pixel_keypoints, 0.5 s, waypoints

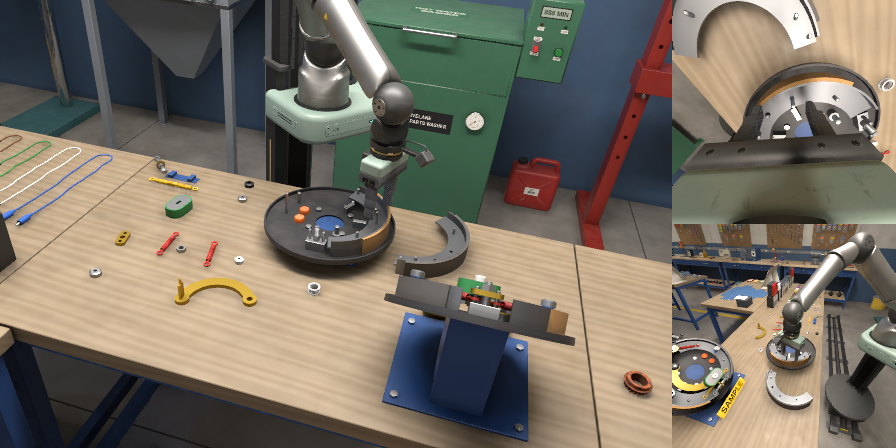R 88 -37 1157, -8 83 56, -58 42 -70, 61. Base. Camera 1507, 7 -83 -56

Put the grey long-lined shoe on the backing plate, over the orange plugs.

R587404488573466493581499483 B500500500
